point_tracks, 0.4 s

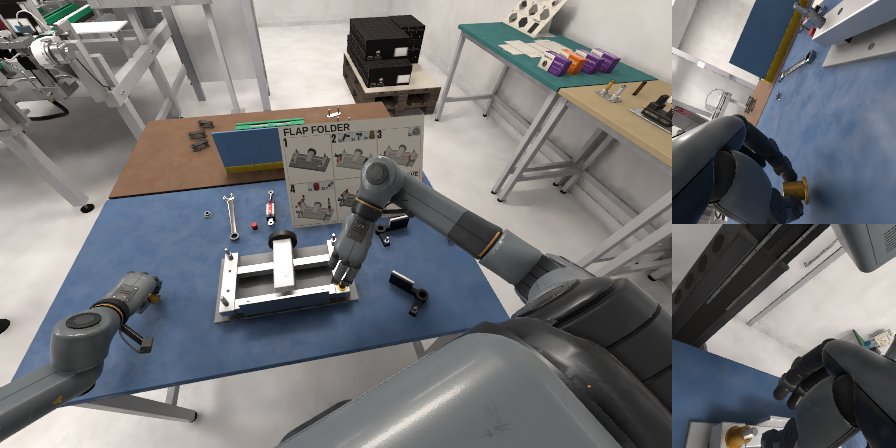R 21 104 596, -25 63 73, -35 65 -68, 31, tips 17 23 124, 26 70 125, 6 71 125, -13 40 66. L -465 179 662, -38 38 85, -16 87 -46, 4, tips 17 -32 124, 25 -61 125, 6 -44 68, -13 -41 60. Base. Head -27 50. Camera 657, 0 -64 -77
0: (362.0, 237.8, 0.508)
1: (348.1, 260.9, 0.613)
2: (340.8, 278.4, 0.579)
3: (0.017, 0.023, 0.124)
4: (0.026, 0.070, 0.125)
5: (0.006, 0.071, 0.125)
6: (-0.013, 0.040, 0.066)
10: (135.8, 286.5, 0.561)
11: (145.8, 299.8, 0.657)
12: (150.5, 290.1, 0.668)
13: (0.017, -0.032, 0.124)
14: (0.025, -0.061, 0.125)
15: (0.006, -0.044, 0.068)
16: (-0.013, -0.041, 0.060)
base: (0.000, 0.000, 0.000)
head: (-0.464, 0.880)

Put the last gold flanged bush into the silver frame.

0: (362.2, 237.8, 0.508)
1: (348.3, 260.9, 0.614)
2: (340.9, 278.4, 0.579)
10: (149.8, 297.4, 0.568)
11: (147.7, 299.6, 0.661)
12: (152.1, 291.8, 0.669)
13: (0.019, -0.038, 0.123)
14: (0.025, -0.055, 0.123)
15: (0.006, -0.044, 0.069)
16: (-0.013, -0.041, 0.061)
